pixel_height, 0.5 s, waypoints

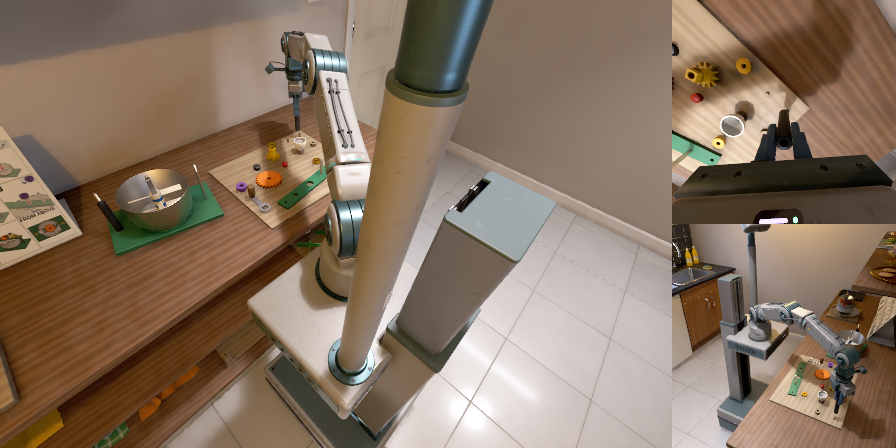R -117 552 1075, -1 100 1, -6 -1 100, 19. Base. Camera 678, 4 74 68, 100 -6 0

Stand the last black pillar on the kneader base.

R258114183500488499481 B500500500
